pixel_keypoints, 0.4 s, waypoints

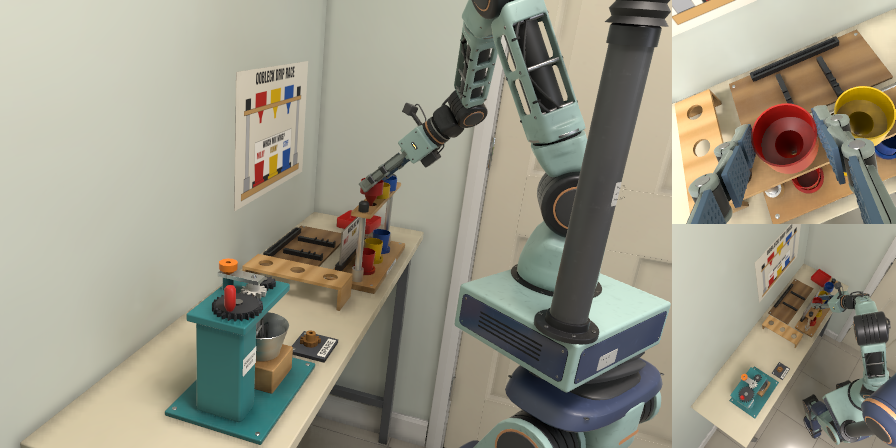R 91 -103 1405, -66 51 55, 48 -27 84, 53. Camera 621, 7 -94 -34

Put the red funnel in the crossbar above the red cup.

R573407507530454509542445504
